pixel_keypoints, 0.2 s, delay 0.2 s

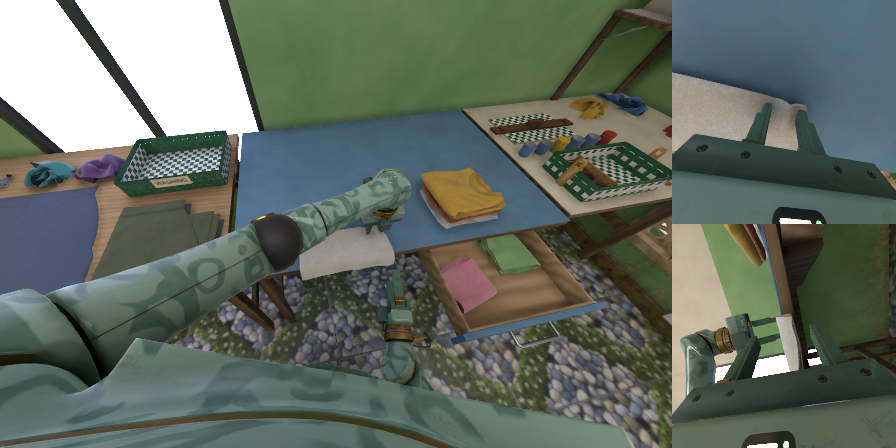R 157 155 619, 6 -80 59, 0 59 80, 70. L 120 16 692, -2 47 88, 98 -16 11, 34. Base. Head 9 54. Camera 1371, 0 -58 -81

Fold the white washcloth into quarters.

R560652501 L542477505542506503529509505
